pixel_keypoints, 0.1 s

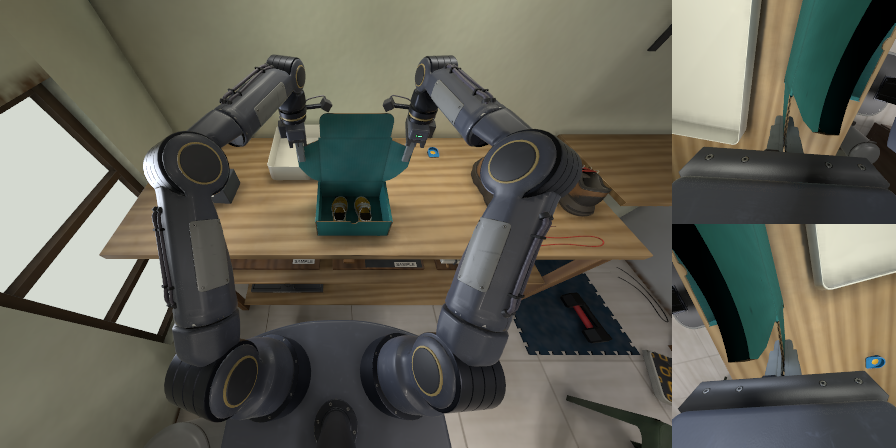R 213 -205 681, -4 57 82, 15 -81 57, 2. L -105 -205 682, 3 57 82, 15 81 -57, 2. Base. Camera 629, 0 -58 -82

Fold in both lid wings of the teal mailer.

R581345493568403498568399490 L459345491466403496466399488 B500500500
